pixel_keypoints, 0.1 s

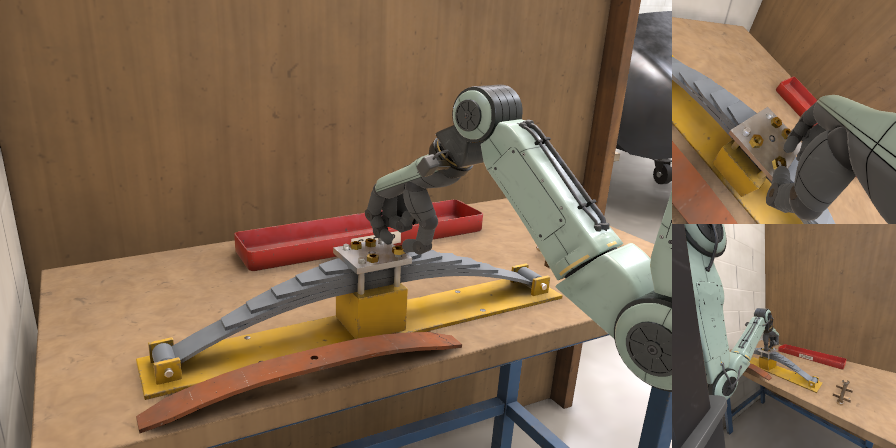R 99 38 938, -2 93 37, -65 -29 71, 12, tips 22 34 129, 23 78 130, 8 52 89, -13 49 80. Base. Camera 516, 0 -94 -35

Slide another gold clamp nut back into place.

R563420495565534496553525494t500500500i500500500m500500500r500500500 B500500500
